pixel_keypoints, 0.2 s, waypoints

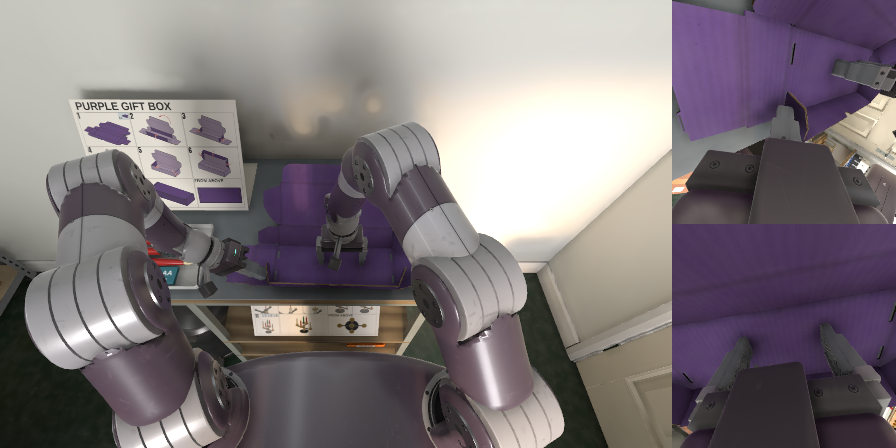R 14 89 858, 0 57 82, 100 1 -1, 92. L -185 120 813, 65 41 64, 76 -31 -58, 0. Base. Head 0 55. Camera 769, 0 -57 -82

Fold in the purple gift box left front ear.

R505515509482552509528552507 L395539504439563504434566504 B500500500 E500500
